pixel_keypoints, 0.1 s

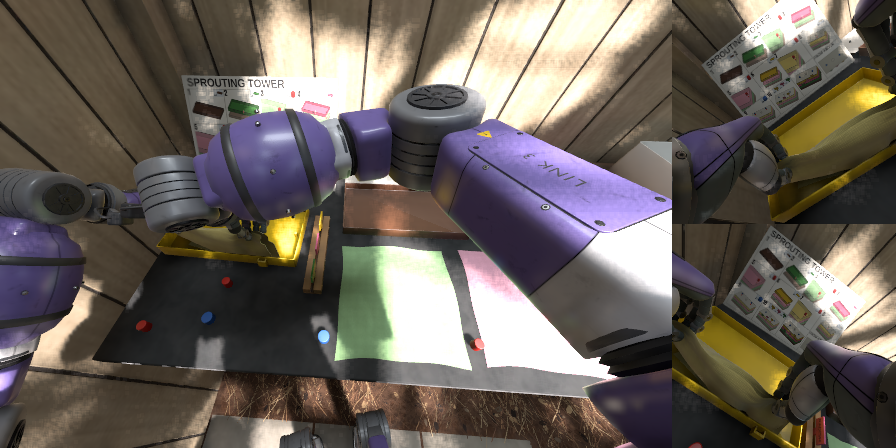R -178 9 466, 0 63 78, 10 -77 63, 2, tips 15 30 124, 21 45 124, 5 48 125, -12 47 122. L -355 8 504, 0 63 78, -11 77 -63, 2, tips 15 -43 121, 21 -58 124, 4 -61 124, -13 -57 122. Base. Camera 482, 0 -63 -78

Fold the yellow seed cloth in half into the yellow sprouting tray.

R393439500413509505416501496t501510498i499495498m500497499r500500500 L305440489339506495343498487t500499500i500501500m500500500r500500500 B500500500
